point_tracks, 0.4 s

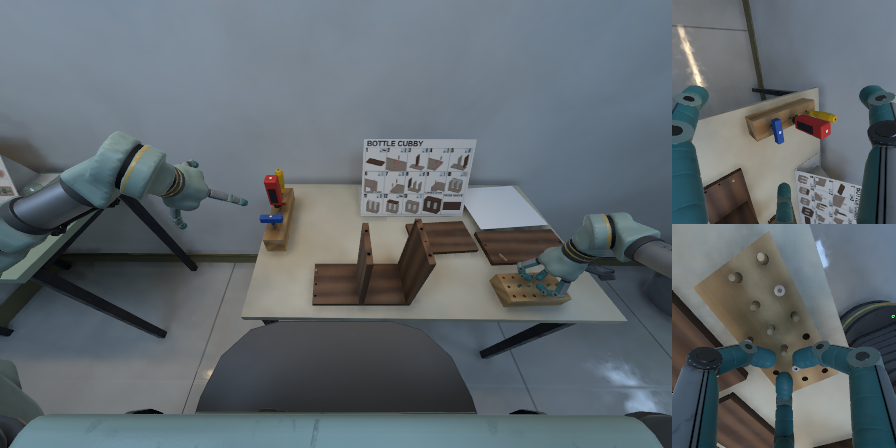R 587 172 665, 0 65 76, -84 40 -35, 20, tips 0 -18 132, 16 9 132, -16 9 133. L -321 -66 559, -10 7 99, -38 -92 2, 142, tips 0 89 143, 77 -44 143, -77 -44 143. Base. Head 0 49. Camera 688, 0 -66 -75
0: (564.5, 259.4, 0.574)
1: (536.6, 277.6, 0.672)
2: (529.4, 284.2, 0.657)
3: (0.000, -0.018, 0.132)
4: (0.016, 0.009, 0.132)
5: (-0.016, 0.009, 0.133)
10: (177.8, 185.1, 0.440)
11: (194.5, 166.6, 0.561)
12: (218.2, 226.5, 0.557)
13: (0.000, 0.089, 0.143)
14: (0.077, -0.044, 0.143)
15: (-0.077, -0.044, 0.143)
base: (0.000, 0.000, 0.000)
head: (0.001, 0.851)

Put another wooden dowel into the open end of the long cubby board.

0: (556.5, 265.0, 0.593)
1: (530.9, 281.9, 0.691)
2: (523.6, 288.5, 0.677)
4: (0.016, 0.010, 0.132)
5: (-0.016, 0.010, 0.132)
14: (0.076, -0.045, 0.143)
15: (-0.076, -0.045, 0.144)
